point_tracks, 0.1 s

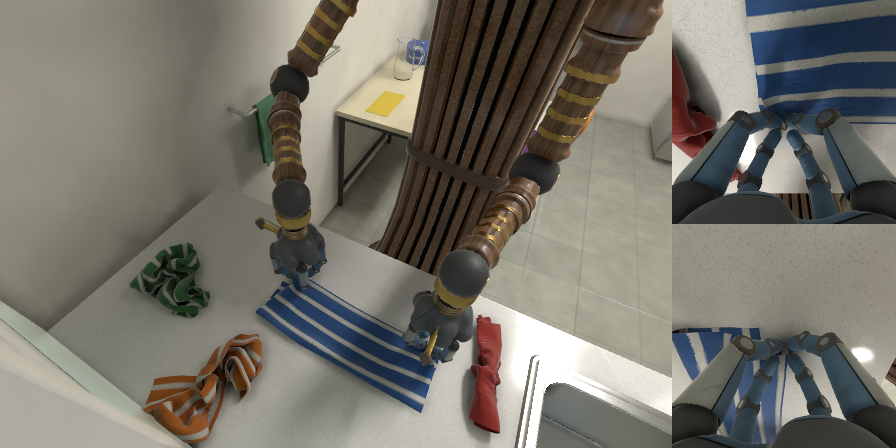R -95 135 914, -1 66 75, 97 -19 18, 18, tips 0 -16 179, 21 0 179, 0 21 179, -23 0 179. L 217 273 792, 0 67 74, -96 19 -18, 18, tips 0 19 178, 17 0 179, 0 -19 179, -19 0 179. Camera 1701, 0 -67 -75
0: (296.6, 245.7, 0.824)
1: (293.1, 274.5, 0.911)
2: (306.8, 271.5, 0.917)
3: (0.000, -0.016, 0.179)
4: (0.021, 0.000, 0.179)
5: (0.000, 0.021, 0.179)
6: (-0.023, 0.000, 0.179)
10: (440.2, 315.9, 0.703)
11: (420.7, 341.8, 0.789)
12: (435.4, 337.7, 0.795)
13: (0.000, 0.019, 0.178)
14: (0.017, 0.000, 0.179)
15: (0.000, -0.019, 0.179)
16: (-0.019, 0.000, 0.179)

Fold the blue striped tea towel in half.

0: (297.0, 247.2, 0.822)
1: (295.1, 275.6, 0.909)
2: (305.7, 273.3, 0.914)
3: (0.000, -0.010, 0.179)
4: (0.015, 0.000, 0.179)
5: (0.000, 0.016, 0.179)
6: (-0.018, 0.000, 0.179)
10: (438.4, 316.4, 0.703)
11: (420.8, 341.7, 0.790)
12: (432.6, 338.4, 0.795)
13: (0.000, 0.015, 0.179)
14: (0.012, 0.000, 0.179)
15: (0.000, -0.014, 0.179)
16: (-0.016, 0.000, 0.178)
